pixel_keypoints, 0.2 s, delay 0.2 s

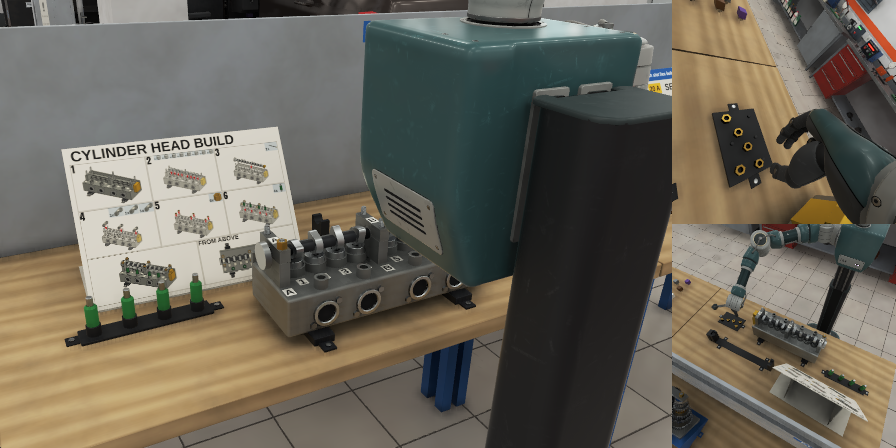R 346 -42 1376, -4 91 41, 94 17 -28, 29, tips 15 24 125, 23 69 125, 7 69 126, -10 40 66, -21 39 59. Base. Camera 640, 3 -91 -42

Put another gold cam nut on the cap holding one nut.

R664421515645495514668501515t500500500i500501500m500500500r500500500l500500500 B500500500
